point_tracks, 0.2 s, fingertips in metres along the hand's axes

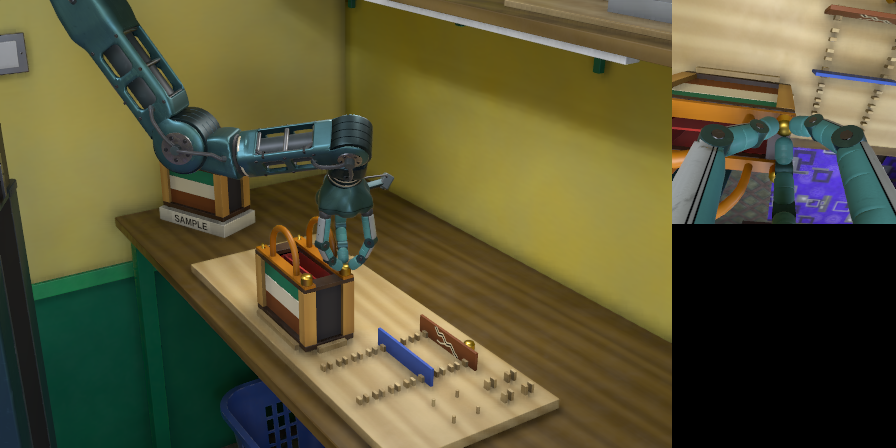R 15 60 1492, 1 92 39, 14 39 -91, 13, tips 0 -15 152, 13 7 153, -12 7 152. Base. Camera 813, -1 -92 -39
0: (343.3, 192.0, 1.445)
1: (342.2, 254.3, 1.507)
2: (345.1, 262.5, 1.477)
3 thumb: (0.000, -0.015, 0.152)
4 index: (0.013, 0.007, 0.153)
5 middle: (-0.012, 0.007, 0.152)
base: (0.000, 0.000, 0.000)

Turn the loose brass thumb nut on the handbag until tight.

0: (343.5, 193.6, 1.447)
1: (343.7, 256.0, 1.508)
2: (343.6, 264.1, 1.479)
3 thumb: (0.000, -0.014, 0.153)
4 index: (0.012, 0.008, 0.153)
5 middle: (-0.012, 0.008, 0.152)
